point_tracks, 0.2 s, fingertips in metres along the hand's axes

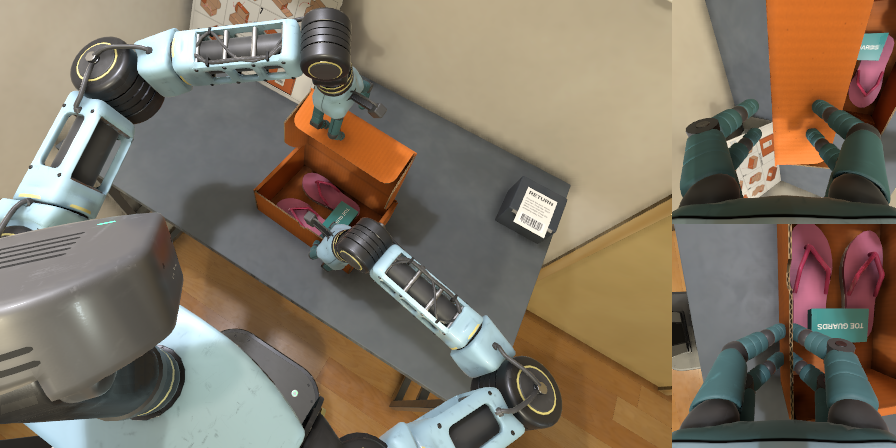R -23 51 801, -31 8 95, 59 -76 26, 0, tips 19 -4 130, 19 9 130, -19 8 131, -19 -6 131. L 15 -208 702, 13 11 99, -57 82 -1, 55, tips 18 37 131, 19 -34 131, -19 -34 131, -19 34 131. Base. Camera 1564, 11 -43 -90
0: (342.9, 245.4, 0.688)
1: (321.6, 250.2, 0.799)
2: (327.2, 243.0, 0.804)
3 thumb: (0.019, -0.004, 0.130)
4 index: (0.019, 0.009, 0.130)
5 middle: (-0.019, 0.008, 0.131)
6 ring: (-0.019, -0.006, 0.131)
10: (334.7, 82.4, 0.584)
11: (331.5, 128.9, 0.702)
12: (354.2, 96.7, 0.703)
13 thumb: (0.018, 0.037, 0.131)
14 index: (0.019, -0.034, 0.131)
15 middle: (-0.019, -0.034, 0.131)
16 ring: (-0.019, 0.034, 0.131)
base: (0.000, 0.000, 0.000)

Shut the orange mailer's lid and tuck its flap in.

0: (343.0, 245.9, 0.692)
1: (321.8, 250.8, 0.803)
2: (327.3, 243.6, 0.808)
3 thumb: (0.019, 0.008, 0.123)
4 index: (0.019, -0.012, 0.118)
5 middle: (-0.019, -0.016, 0.117)
6 ring: (-0.019, 0.018, 0.117)
10: (347.2, 75.9, 0.606)
11: (330.9, 133.3, 0.705)
12: (350.6, 112.1, 0.728)
13 thumb: (0.019, 0.033, 0.132)
14 index: (0.019, -0.027, 0.131)
15 middle: (-0.019, -0.027, 0.131)
16 ring: (-0.019, 0.027, 0.131)
